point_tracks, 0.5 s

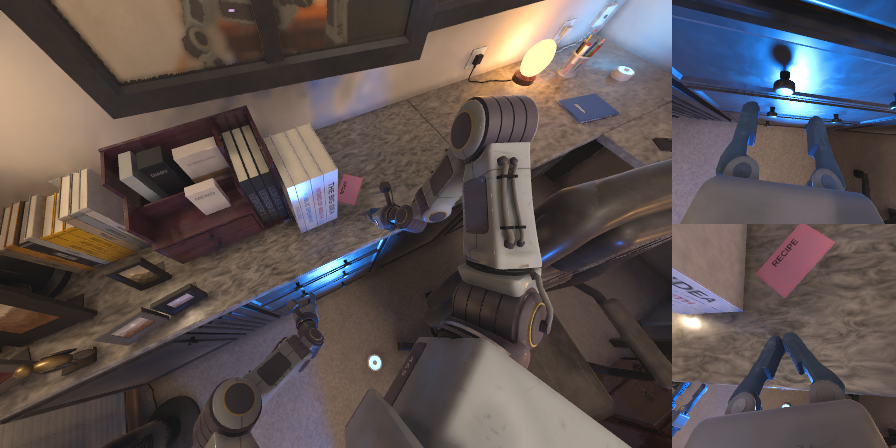R 116 -36 723, -40 -13 91, 79 -55 27, 0. L -115 271 788, -24 -35 91, 95 -29 14, 53. Base. Head -51 64. Camera 1505, 0 -44 -90
0: (394.9, 215.8, 0.614)
1: (368.6, 213.7, 0.720)
2: (373.2, 210.3, 0.725)
10: (306.9, 326.1, 0.679)
11: (312.3, 296.6, 0.793)
12: (292.3, 303.7, 0.782)
base: (0.000, 0.000, 0.000)
head: (-0.883, 1.111)

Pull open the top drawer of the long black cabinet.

10: (304.5, 312.5, 0.716)
11: (310.1, 286.1, 0.830)
12: (290.9, 292.8, 0.819)
